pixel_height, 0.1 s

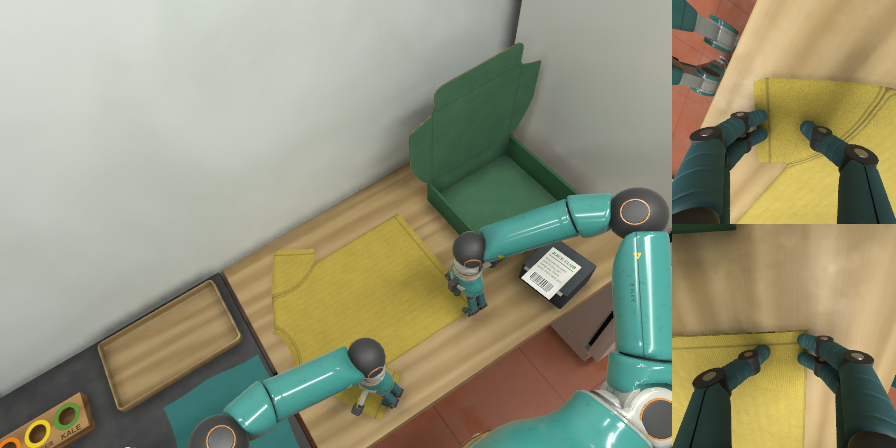R 136 1171 526, 0 100 -1, 52 0 -86, 29, tips 0 -24 146, 12 22 146, -12 23 146. L -81 1171 316, 0 100 0, -88 0 48, 36, tips 0 27 146, 12 -26 146, -12 -26 146. Base. Camera 1189, -12 83 54, 99 15 0

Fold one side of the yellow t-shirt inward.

R462299015500500500502t500500500i500501501m500500501 L376391016500500500503t500501500i500499500m500498500 B500500500
